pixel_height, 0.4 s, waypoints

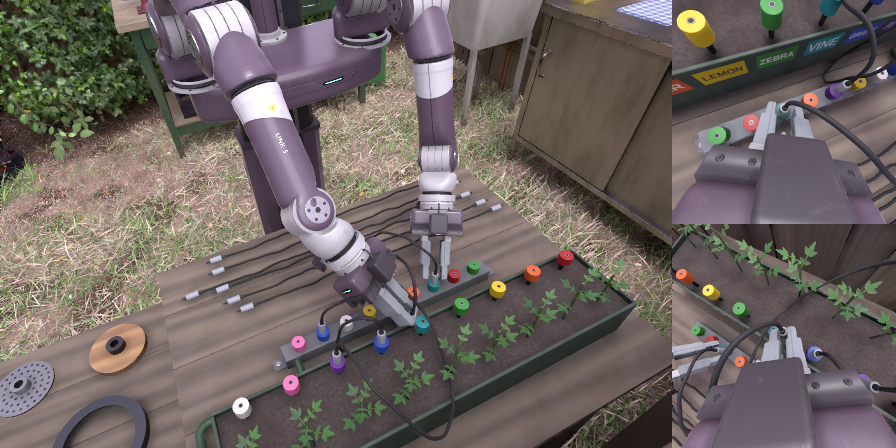R 72 553 351, 62 73 -30, -43 -1 -90, 11. L 152 638 495, -7 74 -67, -100 0 10, 24. Base. Camera 706, -5 70 71, 100 6 0

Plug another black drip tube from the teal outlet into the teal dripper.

R407310153500500500489 L433271068 B500500500
